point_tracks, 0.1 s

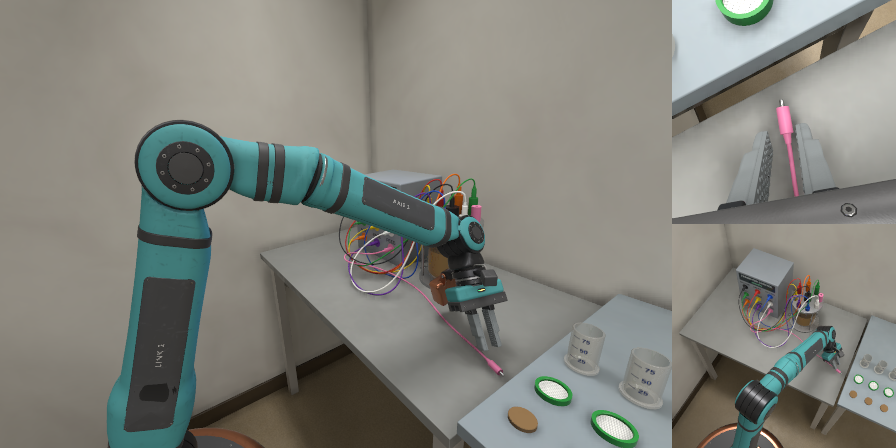R 315 244 633, 20 96 -19, -96 15 -24, 22. Base. Camera 1251, -7 -95 -31
0: (471.2, 283.1, 0.656)
1: (496.1, 338.7, 0.639)
2: (478.9, 343.6, 0.628)
base: (0.000, 0.000, 0.000)

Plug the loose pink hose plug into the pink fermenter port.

0: (475.9, 293.0, 0.649)
1: (500.6, 349.8, 0.631)
2: (482.9, 354.6, 0.622)
